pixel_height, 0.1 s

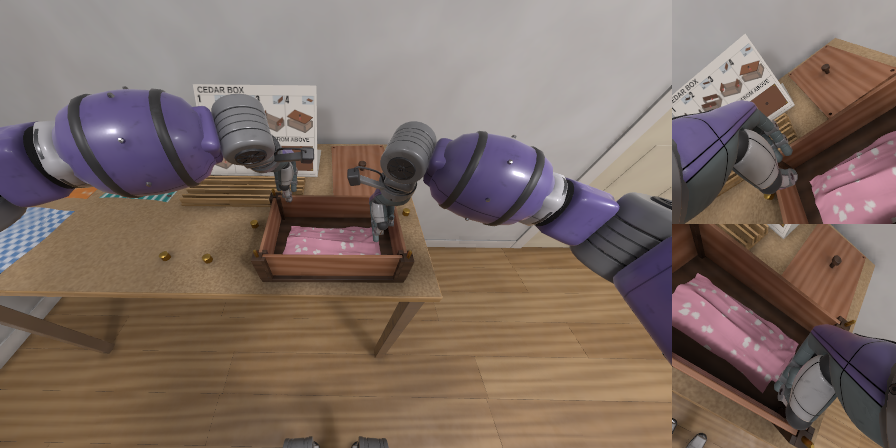R 94 404 314, 0 91 -42, 1 42 91, 0, tips 21 44 81, 18 48 125, 6 44 74, -10 40 66. L -106 338 395, 0 100 1, -1 1 -100, 18, tips 15 -30 124, 21 -64 125, 4 -64 125, -12 -63 122. Base. Head 0 49. Camera 524, 0 75 66, 100 0 0

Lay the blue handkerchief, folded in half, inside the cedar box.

R376237119499500499500t500500500i500500500m500500500r500500500 L289191186500500500501t500500500i500500500m500500500r500500500 B500500500 E501500
